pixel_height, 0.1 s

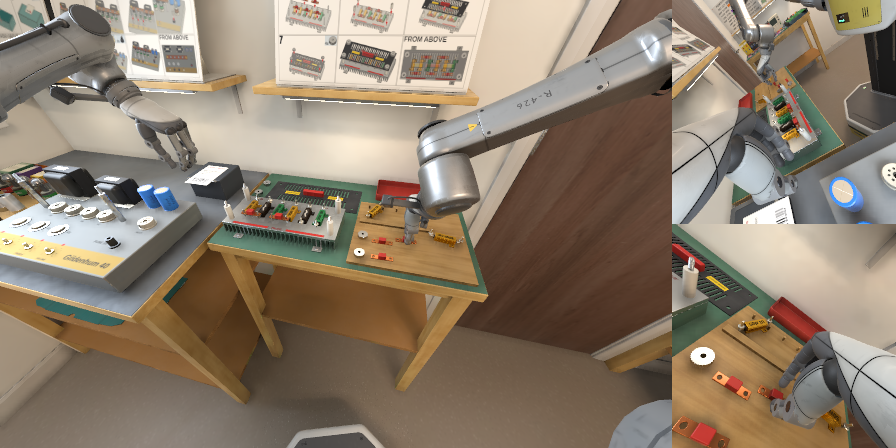R 181 388 409, 0 100 0, 23 0 97, 8, tips 16 33 134, 16 68 135, 7 46 77, -11 44 71. L -394 252 522, 0 100 0, -99 0 14, 20, tips 16 -33 134, 25 -68 135, 7 -68 136, -11 -43 71. Base. Head -5 41. Camera 421, 0 65 76, 100 0 0

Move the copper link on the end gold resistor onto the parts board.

R406221071500500500501t500500500i500500500m500500502r500500500 L177162170500500500501t500500500r500500499 B500500500
